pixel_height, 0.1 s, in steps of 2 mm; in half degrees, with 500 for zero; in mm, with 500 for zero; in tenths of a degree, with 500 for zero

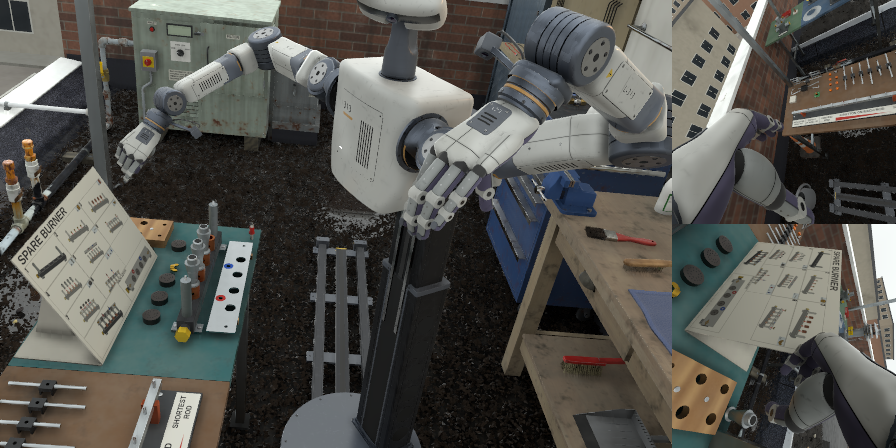R -477 765 1438, -43 90 12, -19 3 -98, 24, tips 15 20 124, 15 74 125, 6 44 74, -10 40 66, -22 39 60. L 171 337 613, 0 100 0, 87 0 49, 96, tips 15 12 123, 21 -106 124, 4 -106 125, -13 -107 122, -28 -104 102. Base. Camera 1832, 5 52 86, 99 -10 0

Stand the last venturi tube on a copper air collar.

R120180519499520498501t500500500i500500501m500500500r500500500l500500500 L449210747 B500500500
